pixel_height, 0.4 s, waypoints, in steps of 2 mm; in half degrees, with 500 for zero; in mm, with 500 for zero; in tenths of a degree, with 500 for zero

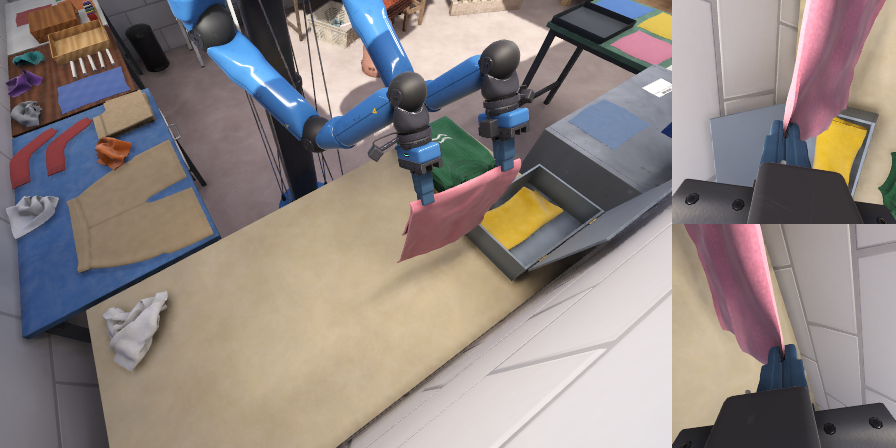R 168 554 399, 24 81 -53, 33 -58 -74, 4. L 364 554 487, 23 81 -54, -33 59 74, 4. Base. Camera 1792, -5 85 52, 100 6 0

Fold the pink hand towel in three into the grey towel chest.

R424197618500500500496 L503164619499500499496 B500500500
